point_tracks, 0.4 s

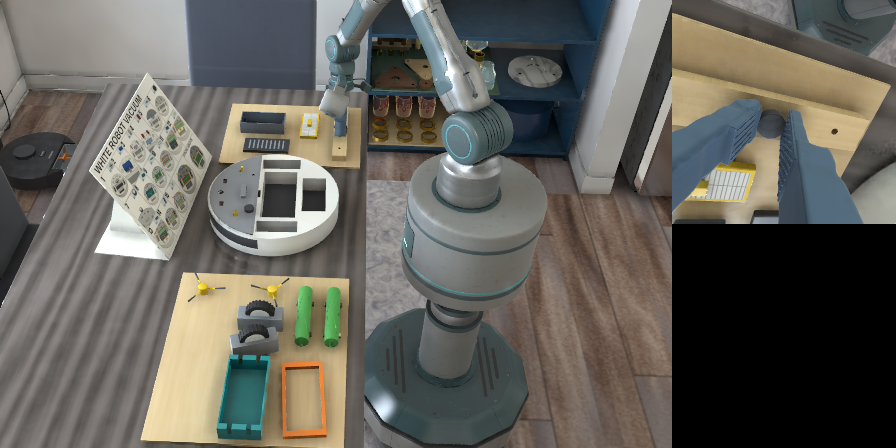R 12 -268 2231, -2 86 50, -3 50 -86, 22. Base. Camera 2103, 2 -74 -67
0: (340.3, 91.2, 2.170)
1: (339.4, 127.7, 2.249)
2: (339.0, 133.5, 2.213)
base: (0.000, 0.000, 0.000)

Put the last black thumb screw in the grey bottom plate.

0: (337.0, 77.9, 2.127)
1: (336.0, 116.3, 2.201)
2: (335.9, 120.6, 2.174)
